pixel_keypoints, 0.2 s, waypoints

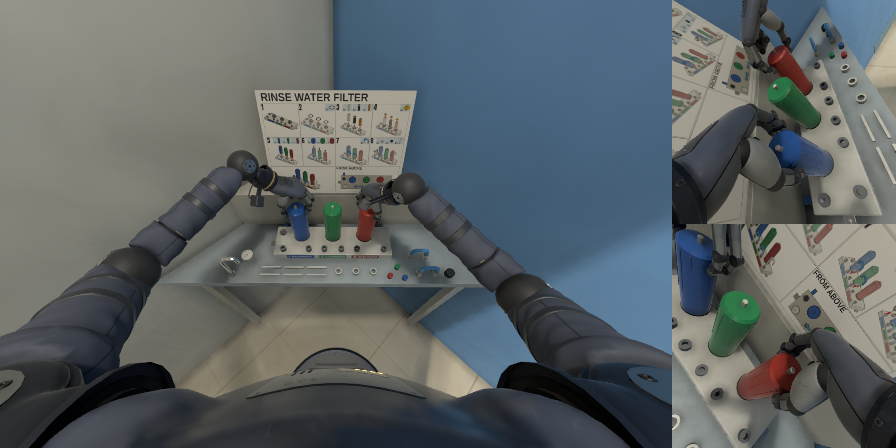R 103 -39 716, -1 58 82, -44 -74 52, 49, tips 8 15 124, 26 77 125, 8 80 125, -10 41 57, -22 41 52. L -123 -43 717, 0 57 82, -96 22 -16, 50, tips 20 -11 124, 24 -76 125, 5 -75 125, -10 -41 57, -22 -42 51. Base. Head 0 55. Camera 736, 0 -57 -82

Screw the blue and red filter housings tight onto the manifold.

R537440501534489506530471497t514529494i496484497m498484496r499502499l500501499 L455439500453479507469479492t493470494i499516497m501513496r500498499l501501501 B500500500
